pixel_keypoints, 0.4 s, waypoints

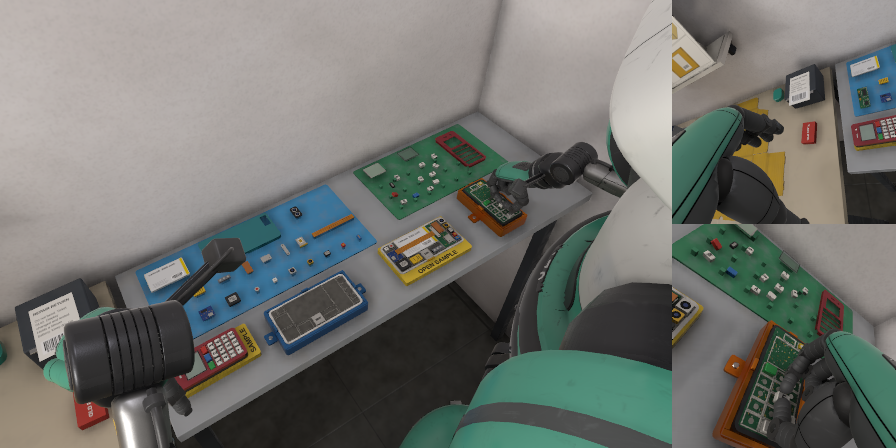R 361 -42 1050, 4 65 76, -47 -66 59, 1, tips 18 35 106, 19 56 108, 6 45 63, -10 42 56, -22 42 51. L -202 156 500, 3 66 75, 83 40 -39, 96, tips 15 12 123, 21 -106 124, 4 -106 125, -12 -107 122, -28 -104 102. Base. Camera 812, -3 -66 -75

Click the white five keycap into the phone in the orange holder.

R676411505665475506660469502t500502499i500498498m500499501r500500500l501499501 L259633501 B500500500
